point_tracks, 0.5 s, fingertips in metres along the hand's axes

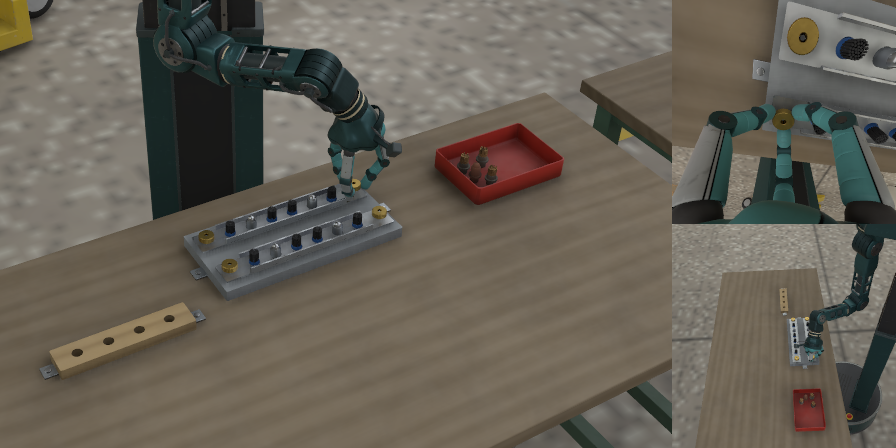R 31 -73 1985, -4 78 63, -97 11 -20, 24, tips 0 -20 153, 17 10 152, -17 10 153. Base. Camera 1229, 4 -78 -63
0: (355.8, 125.3, 1.910)
1: (364.1, 180.5, 1.989)
2: (340.3, 182.9, 1.981)
3 thumb: (0.000, -0.020, 0.153)
4 index: (0.017, 0.010, 0.152)
5 middle: (-0.017, 0.010, 0.153)
base: (0.000, 0.000, 0.000)

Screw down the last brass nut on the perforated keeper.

0: (355.9, 125.8, 1.909)
1: (357.4, 176.1, 1.999)
2: (347.8, 187.9, 1.971)
3 thumb: (0.000, -0.018, 0.153)
4 index: (0.016, 0.010, 0.153)
5 middle: (-0.015, 0.009, 0.152)
